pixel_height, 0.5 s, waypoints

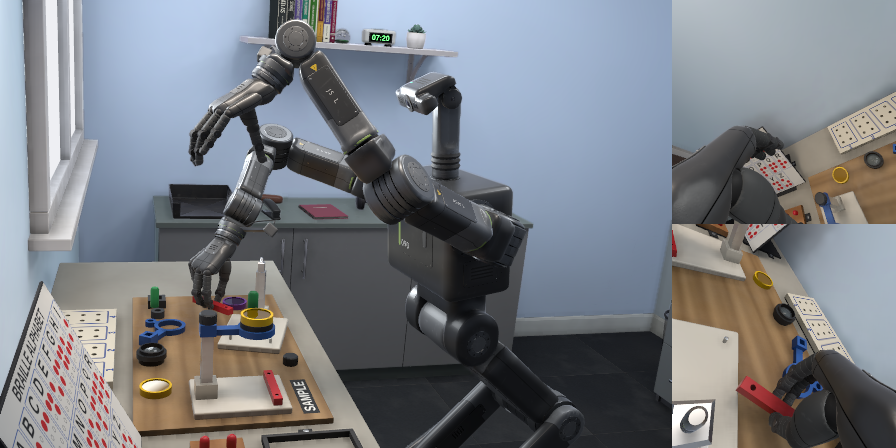R -231 603 1563, -1 100 0, -58 0 -82, 11, tips 15 34 124, 23 60 125, 6 60 125, -10 42 57, -22 41 52. L -167 225 1275, 0 100 0, 91 0 42, 96, tips 15 12 123, 21 -106 124, 4 -106 125, -13 -107 122, -28 -104 102. Base. Camera 669, 2 25 97, 100 -7 0

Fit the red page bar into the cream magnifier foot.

R235310074500460500489t501513496i499494498m500494497r500500499l500500499 L228156443 B500500500
